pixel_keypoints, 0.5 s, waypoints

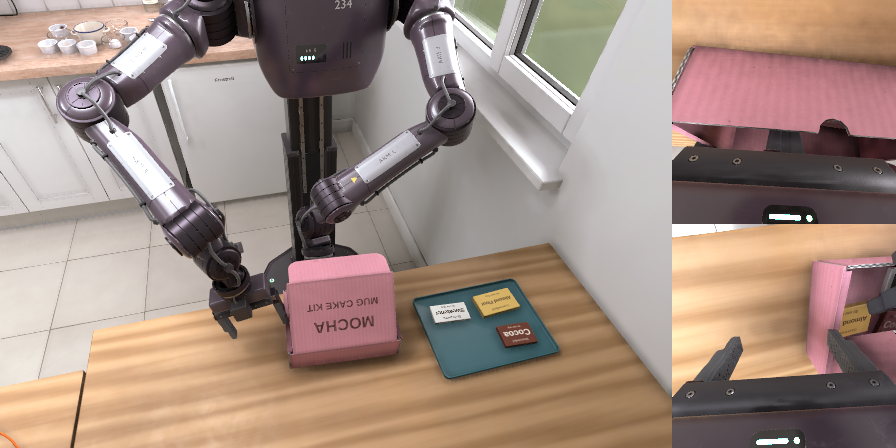R -162 209 873, 23 72 65, 96 -29 -1, 100. L -26 199 922, 9 98 15, 99 -11 12, 0. Base. Camera 849, 2 -69 -73

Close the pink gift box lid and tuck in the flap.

R402597509396661507448639510 L483567502495645502483646502 B500500500
